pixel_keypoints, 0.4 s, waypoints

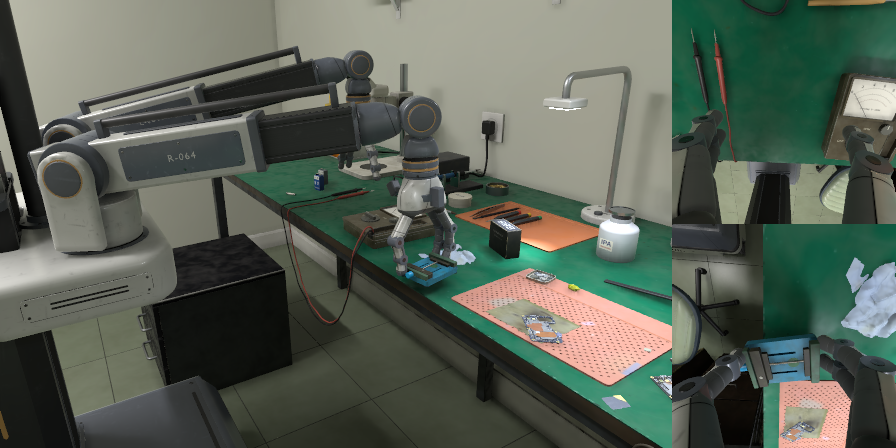R 151 61 884, 7 95 29, 81 -23 54, 76, tips 0 -49 145, 12 43 146, -12 44 147. L 59 -137 1250, 4 94 34, 48 28 -83, 126, tips 0 75 145, 12 -74 147, -12 -74 147. Camera 409, -4 -94 -34

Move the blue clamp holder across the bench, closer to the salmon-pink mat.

R583458505568566508601548499t500530495i500476496m500474496 L522343500539425500508408500
